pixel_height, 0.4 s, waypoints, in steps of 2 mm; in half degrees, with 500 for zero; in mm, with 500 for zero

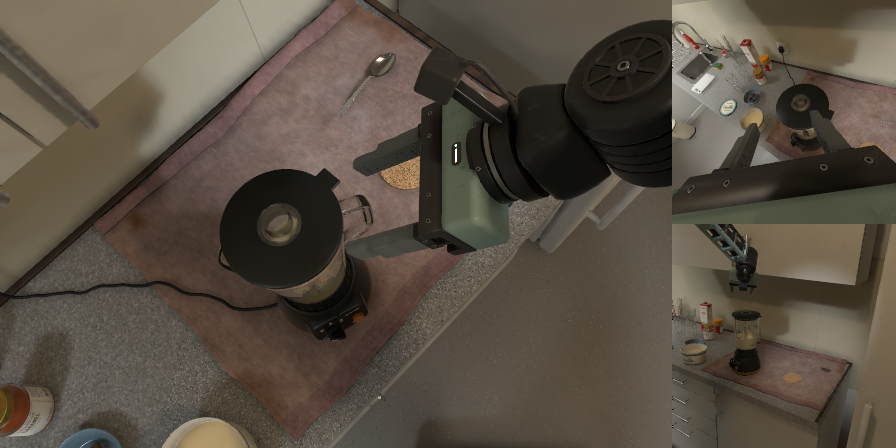R -34 428 173, -80 60 1, 8 8 99, 71. Camera 1779, -13 93 34, 99 14 0

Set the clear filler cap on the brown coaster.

R316205653506518476493
